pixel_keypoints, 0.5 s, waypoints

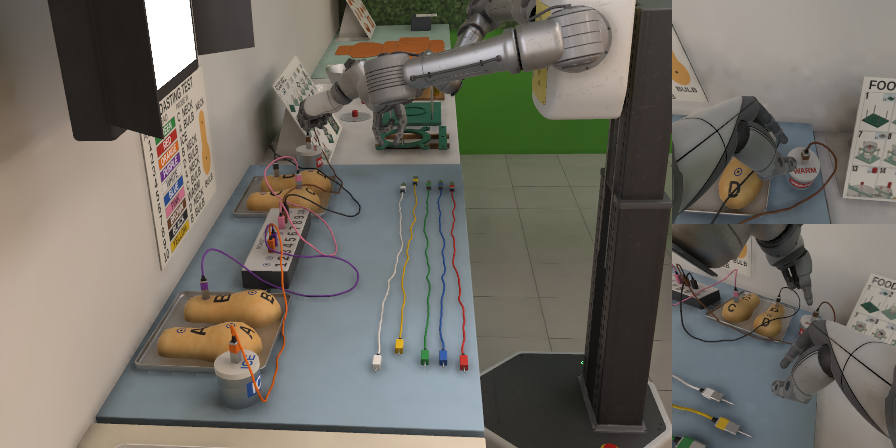R 146 -231 2197, 0 100 5, -99 -1 13, 12, tips 15 30 134, 16 71 135, 7 47 80, -11 43 71. L -64 -275 2201, -9 50 86, 97 -14 18, 13, tips 15 -30 134, 16 -72 135, 7 -47 76, -11 -44 69. Base. Camera 801, -5 -91 -41

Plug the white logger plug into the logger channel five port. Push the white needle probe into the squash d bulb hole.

R553319478559384492547384492t501500500i500500500m500499500r500500500 L519305436522365426512366427t500501500i500501500m500500503r500501502 B500500500
